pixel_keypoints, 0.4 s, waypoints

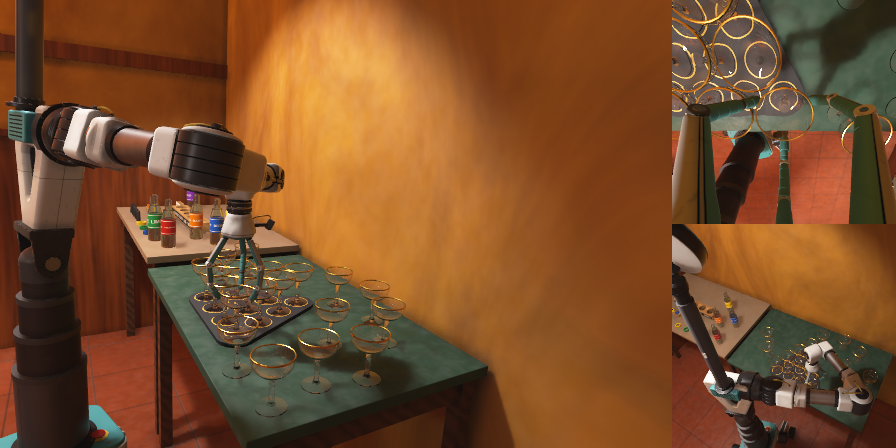R -247 170 1110, -7 98 20, 1 21 -98, 80, tips 0 -46 199, 41 24 200, -40 24 200. Base. Camera 534, 7 -98 -20

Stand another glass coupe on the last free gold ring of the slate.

R402535501405594498397614504t500499500i501500500m499500500 B500500500
